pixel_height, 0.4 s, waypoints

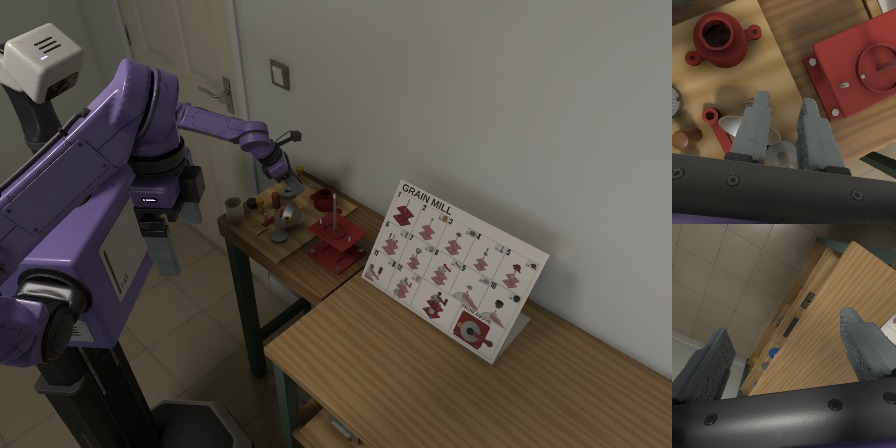R -216 484 525, 0 100 0, 7 0 100, 94. L -114 905 1211, 50 86 12, 21 1 -98, 27. Base. Camera 1085, 0 66 75, 100 1 0

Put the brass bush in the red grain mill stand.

R179239601500500500500 L275204086502522490500 B500500500
